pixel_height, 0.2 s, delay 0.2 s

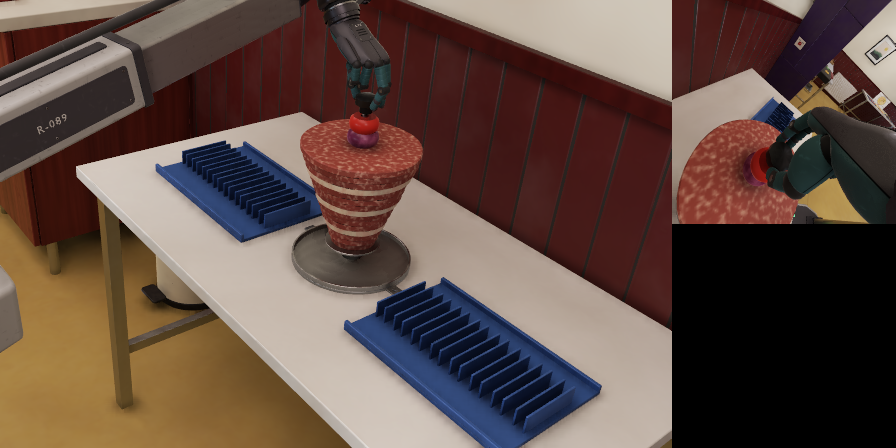R 95 536 1337, 1 100 0, 67 0 -74, 38, tips 17 22 122, 25 75 123, 7 76 123, -8 28 65, -17 31 56. Base. Camera 886, 4 52 86, 100 -7 0

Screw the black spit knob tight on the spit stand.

R365096350498400501511t499494500i499505500m500505500r500501505l500500504 B500500500
